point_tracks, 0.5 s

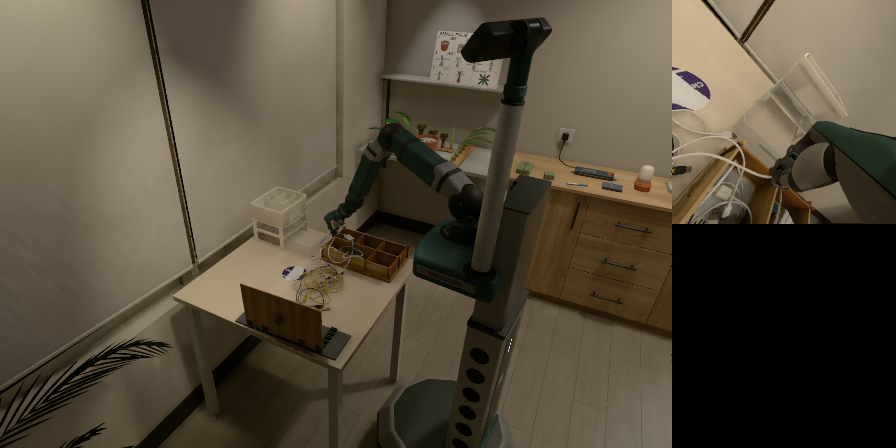R -8 40 1987, 8 78 61, -79 -32 52, 0, tips 14 41 125, 23 47 124, 5 48 126. Base. Camera 1151, 0 -86 -51
0: (330.6, 210.2, 1.913)
1: (334.9, 233.0, 1.982)
2: (331.3, 231.5, 1.992)
3: (0.014, 0.041, 0.125)
4: (0.023, 0.047, 0.124)
5: (0.005, 0.048, 0.126)
base: (0.000, 0.000, 0.000)

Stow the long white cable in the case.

0: (326.8, 217.8, 1.898)
1: (336.6, 233.0, 1.990)
2: (332.2, 233.6, 1.995)
3: (0.017, 0.062, 0.118)
4: (0.021, 0.043, 0.122)
5: (0.005, 0.039, 0.121)
